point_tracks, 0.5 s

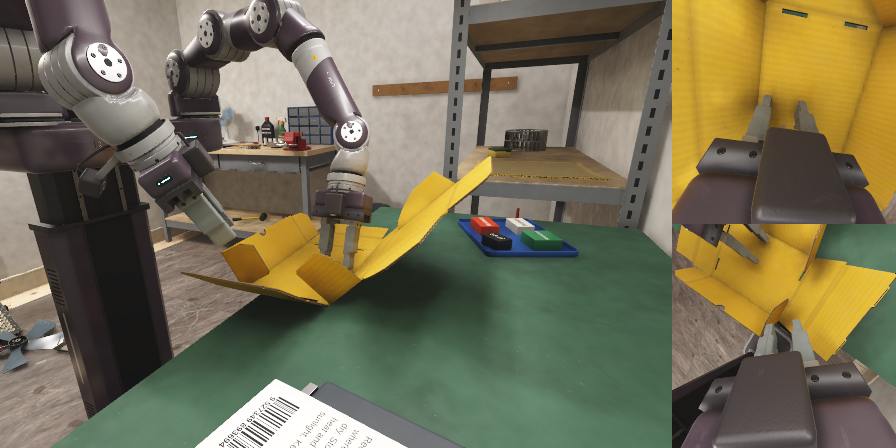R -157 6 485, 42 71 57, 32 47 -82, 25. L 1 65 630, -12 99 -4, -91 -10 40, 35. Base. Camera 1126, -2 -96 -29
0: (159.0, 156.4, 0.417)
1: (219.4, 220.1, 0.504)
2: (221.3, 235.8, 0.467)
10: (343.7, 192.9, 0.634)
11: (321.5, 257.3, 0.641)
12: (349.9, 261.7, 0.619)
base: (0.000, 0.000, 0.000)

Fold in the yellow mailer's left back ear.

0: (211.0, 149.8, 0.445)
1: (246.2, 215.5, 0.535)
2: (262.1, 226.6, 0.497)
10: (342.9, 198.2, 0.638)
11: (320.2, 262.0, 0.645)
12: (348.6, 266.8, 0.622)
